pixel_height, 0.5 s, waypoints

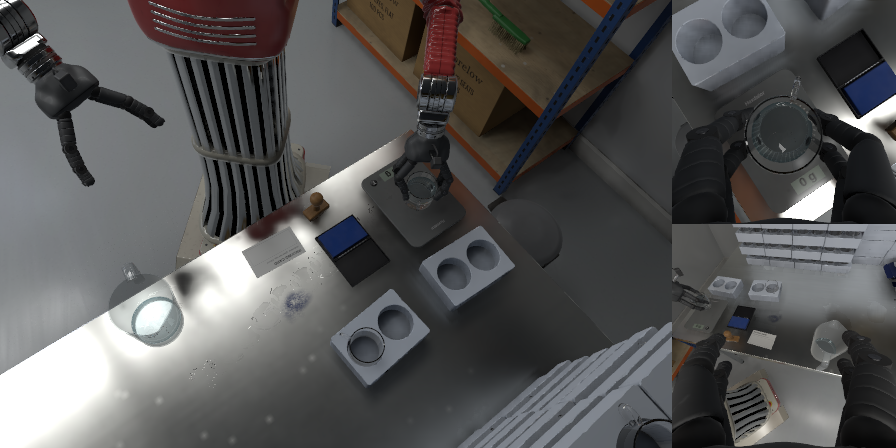R -317 728 492, 60 66 -45, -63 5 -77, 126, tips 18 -74 147, 18 74 147, -18 74 147, -18 -74 147. L 244 1003 588, 1 91 -41, -100 0 -3, 53, tips 19 34 146, 18 -35 146, -18 -35 146, -18 35 146. Camera 1098, 5 89 44, 100 -5 0

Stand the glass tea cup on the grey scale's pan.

R120147371 L420192057500497500485t500475493i500538487m500536487r500463488
